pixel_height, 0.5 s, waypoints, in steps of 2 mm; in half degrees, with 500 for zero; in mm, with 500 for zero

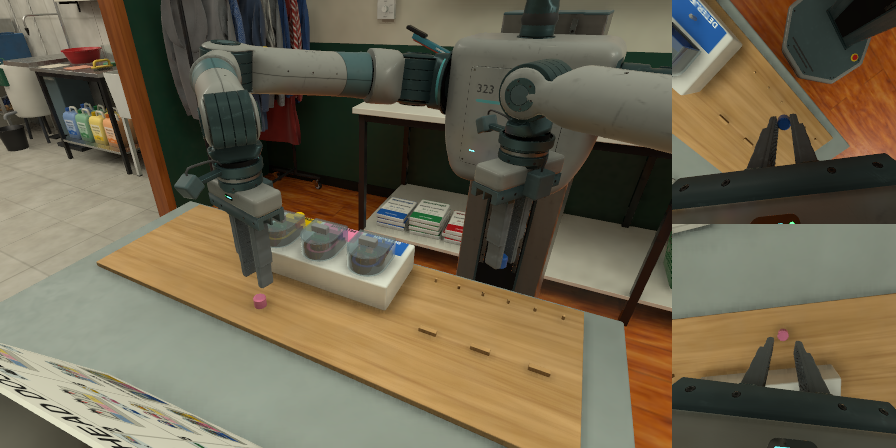R -143 399 530, 1 100 1, -72 0 70, 34. L 256 372 524, 0 100 0, 88 0 47, 21. Camera 1327, -1 50 86, 100 3 0

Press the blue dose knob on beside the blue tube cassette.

R256286451499500501500 L410221489501564500491
